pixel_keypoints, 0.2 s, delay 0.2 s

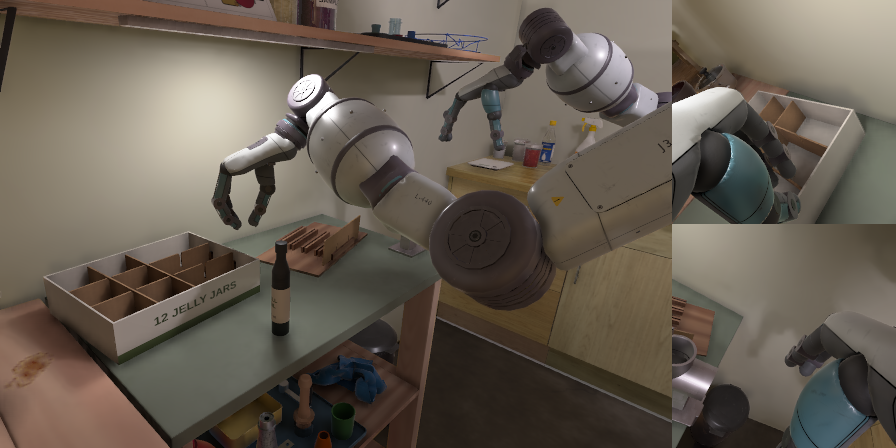R 317 -201 999, -5 94 34, -66 -29 69, 119, tips 21 -14 152, 30 130 154, 6 130 155. L -176 -13 817, -12 95 30, 91 -1 40, 15, tips 21 -40 153, 30 -76 154, 6 -76 154. Base. Camera 408, 5 -94 -34

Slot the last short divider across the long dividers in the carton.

L454395566456482561442480574t500500500i500501500m500500500 B500500500
